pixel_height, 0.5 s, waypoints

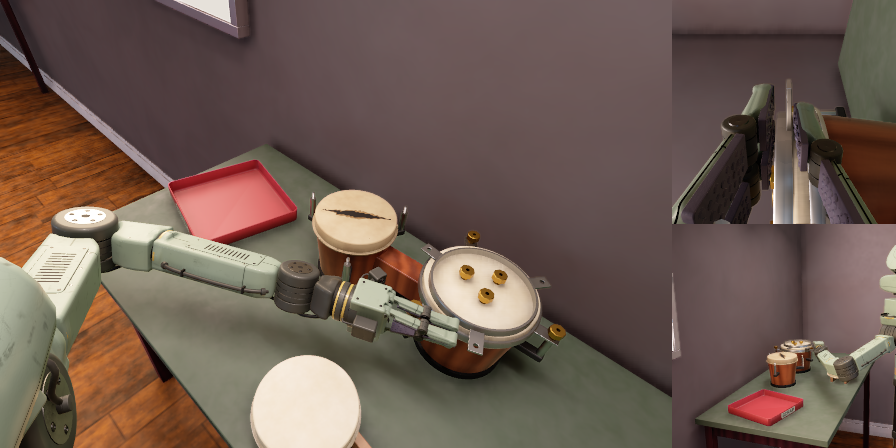R 201 525 333, 94 0 -33, 0 100 0, 13. Base. Camera 697, 4 68 74, 100 -7 0

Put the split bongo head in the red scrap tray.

R351281188501472509528 B500500500
